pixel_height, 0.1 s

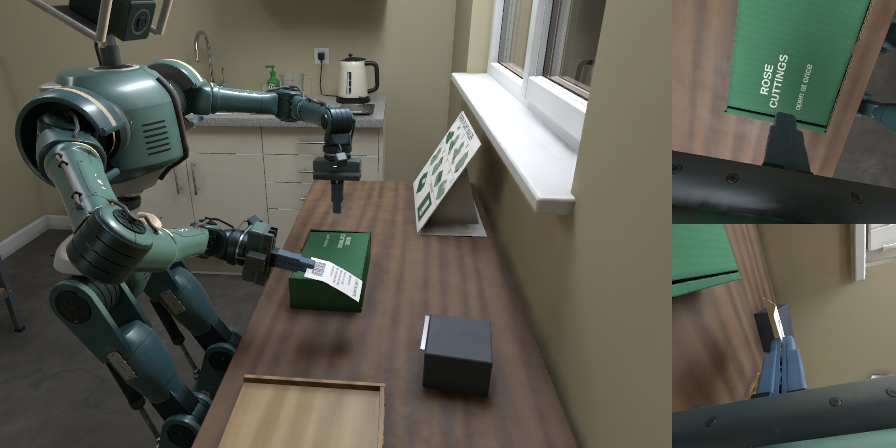R -62 469 845, 96 23 -13, 23 -97 -3, 0. L -5 468 1132, -2 99 -13, -99 0 14, 0. Base. Camera 618, -1 41 91, 100 2 0

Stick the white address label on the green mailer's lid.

R306253147500500498500 L336207149500500500501 B500500500
